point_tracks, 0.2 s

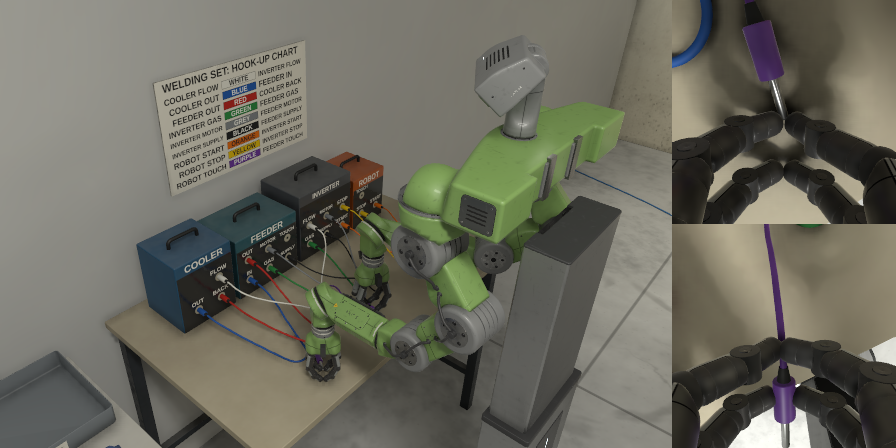R 99 229 1702, -1 84 53, 94 -17 29, 0, tips 18 -7 144, 18 5 142, -18 12 145, -18 -13 146. L -35 403 1629, -1 85 53, 100 0 2, 0, tips 18 8 147, 18 -9 146, -18 -7 147, -18 7 147. Base. Camera 1227, 1 -85 -53
0: (371.3, 269.7, 1.638)
1: (366.4, 304.4, 1.699)
2: (372.9, 302.9, 1.705)
3: (0.018, -0.007, 0.144)
4: (0.018, 0.005, 0.142)
5: (-0.018, 0.012, 0.145)
6: (-0.018, -0.013, 0.146)
10: (322.1, 338.5, 1.565)
11: (325.9, 371.1, 1.629)
12: (318.4, 371.2, 1.629)
13: (0.018, 0.008, 0.147)
14: (0.018, -0.009, 0.146)
15: (-0.018, -0.007, 0.147)
16: (-0.018, 0.007, 0.147)
base: (0.000, 0.000, 0.000)

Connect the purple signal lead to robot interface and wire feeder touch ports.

0: (371.1, 269.7, 1.639)
1: (366.1, 304.3, 1.700)
2: (372.6, 302.8, 1.706)
3: (0.018, 0.015, 0.131)
4: (0.018, -0.023, 0.124)
5: (-0.018, -0.025, 0.123)
6: (-0.018, 0.025, 0.121)
10: (322.2, 338.6, 1.566)
11: (331.4, 371.2, 1.631)
12: (313.2, 371.3, 1.630)
13: (0.018, 0.022, 0.147)
14: (0.018, -0.027, 0.146)
15: (-0.018, -0.022, 0.146)
16: (-0.018, 0.021, 0.146)
